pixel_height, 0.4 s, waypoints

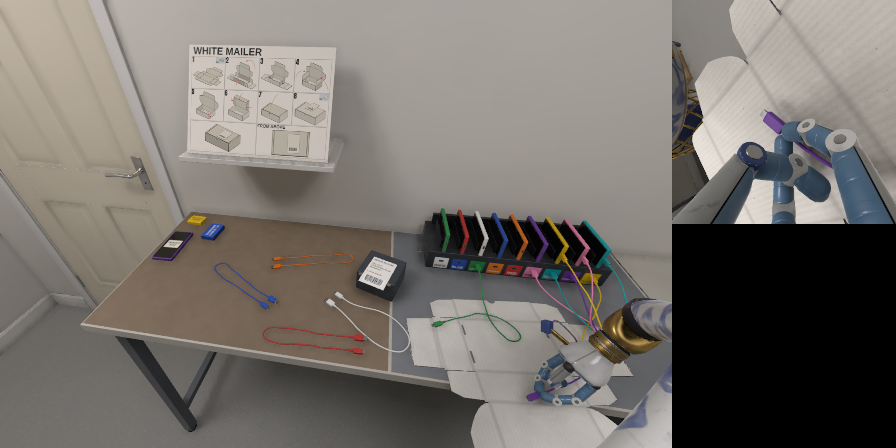R 448 683 309, -54 83 -15, 80 56 22, 12, tips 0 28 101, 7 3 144, -7 3 144. Base. Camera 721, 0 60 80, 100 0 0

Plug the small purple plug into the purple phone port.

R542390043499500502488t500500500i494499497m504499498 B500500500
